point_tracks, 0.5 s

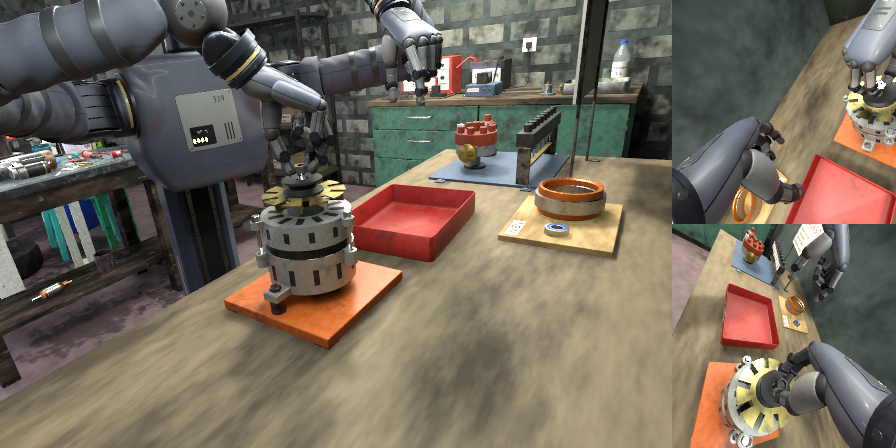R -50 -83 585, 9 92 37, 91 -23 35, 11, tips 16 34 124, 24 59 125, 5 61 125, -10 42 56, -22 42 51. L 114 -207 681, 9 92 37, -40 -31 86, 45, tips 15 -6 125, 15 -87 125, 6 -44 74, -10 -40 66, -21 -39 60. Camera 345, -9 -92 -37
0: (287.4, 72.1, 0.540)
1: (288.2, 165.4, 0.580)
2: (309.4, 161.3, 0.590)
3: (0.016, 0.034, 0.124)
4: (0.024, 0.059, 0.125)
5: (0.005, 0.061, 0.125)
6: (-0.010, 0.042, 0.056)
7: (-0.022, 0.042, 0.051)
10: (403.1, 12.8, 0.636)
11: (394.9, 94.2, 0.708)
12: (416.6, 96.0, 0.653)
13: (0.015, -0.006, 0.125)
14: (0.015, -0.087, 0.125)
15: (0.006, -0.044, 0.074)
16: (-0.010, -0.040, 0.066)
17: (-0.021, -0.039, 0.060)

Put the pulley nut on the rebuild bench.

0: (287.8, 71.9, 0.540)
1: (297.4, 165.0, 0.576)
2: (301.0, 161.4, 0.594)
3: (0.015, 0.050, 0.119)
4: (0.022, 0.052, 0.123)
5: (0.005, 0.053, 0.122)
6: (-0.011, 0.043, 0.055)
10: (403.7, 12.7, 0.636)
11: (395.3, 94.1, 0.709)
12: (417.1, 96.0, 0.653)
14: (0.015, -0.088, 0.125)
16: (-0.010, -0.041, 0.066)
